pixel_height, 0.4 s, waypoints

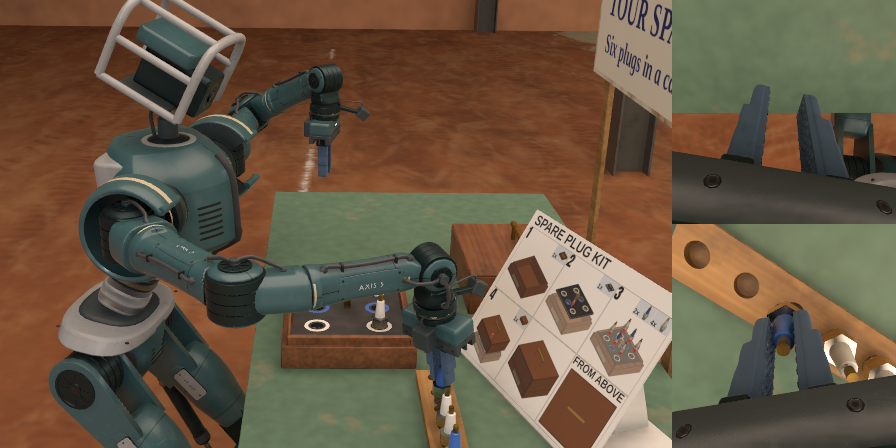R 183 760 1281, 15 98 15, 71 0 -70, 15. L -18 631 1959, 0 100 1, -22 1 -98, 22. Base. Camera 841, 0 36 93, 100 -1 0

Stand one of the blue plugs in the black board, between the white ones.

R421307135500500500485 L324168210500500500499 B500500500
